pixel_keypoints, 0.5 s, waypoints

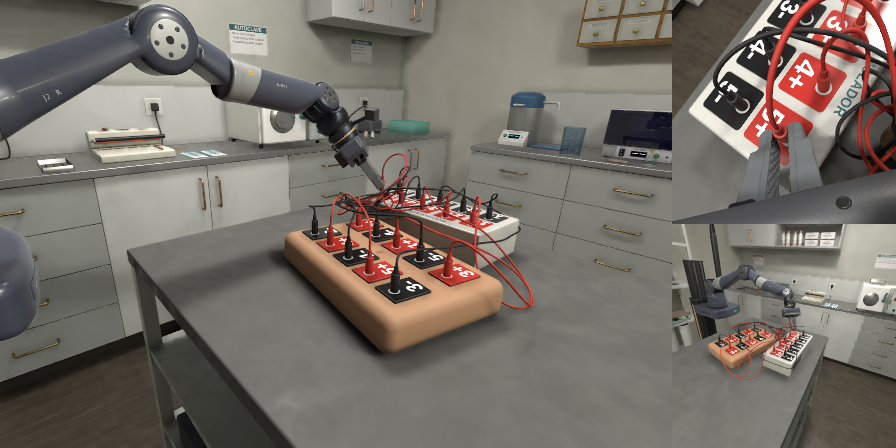R 99 -98 894, 61 75 26, -3 34 -94, 11. Base. Camera 1170, 2 -94 -34

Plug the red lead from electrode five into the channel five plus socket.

R510383504540443499541446510 B500500500
